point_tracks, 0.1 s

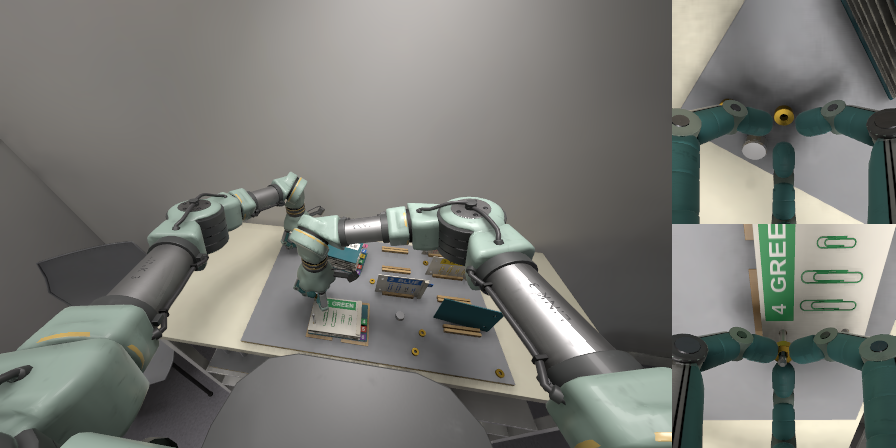R -49 201 616, 0 75 67, -62 52 -59, 11, tips 0 -14 132, 11 7 132, -12 7 132. L -127 72 810, 0 75 67, 88 31 -35, 21, tips 0 18 132, 16 -9 133, -16 -10 132. Base. Camera 627, 0 -75 -67
0: (314.9, 269.6, 0.536)
1: (321.1, 292.1, 0.625)
2: (313.4, 300.2, 0.607)
3: (0.000, -0.014, 0.132)
4: (0.011, 0.007, 0.132)
5: (-0.012, 0.007, 0.132)
10: (296.1, 217.8, 0.730)
11: (304.7, 245.0, 0.803)
12: (295.3, 241.1, 0.817)
13: (0.000, 0.018, 0.132)
14: (0.016, -0.009, 0.133)
15: (-0.016, -0.010, 0.132)
base: (0.000, 0.000, 0.000)

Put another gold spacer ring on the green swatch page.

0: (315.4, 274.6, 0.550)
1: (320.1, 297.3, 0.636)
2: (315.4, 302.4, 0.624)
3: (0.000, -0.012, 0.131)
4: (0.008, 0.005, 0.130)
5: (-0.009, 0.005, 0.130)
10: (296.6, 222.1, 0.743)
11: (304.4, 248.3, 0.816)
12: (296.2, 244.8, 0.829)
13: (0.000, 0.014, 0.132)
14: (0.012, -0.007, 0.133)
15: (-0.013, -0.008, 0.132)
